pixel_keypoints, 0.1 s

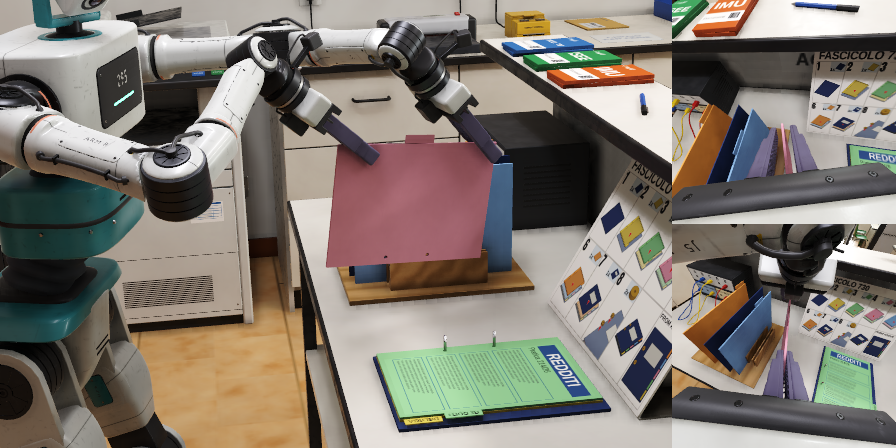R 52 -113 1794, 69 51 51, 40 32 -86, 4. L 259 -124 1887, 60 62 51, 40 32 -86, 24. Base. Camera 786, -4 -94 -33

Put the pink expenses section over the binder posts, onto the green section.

R479333500528392499533396501 L611316498 B500500500
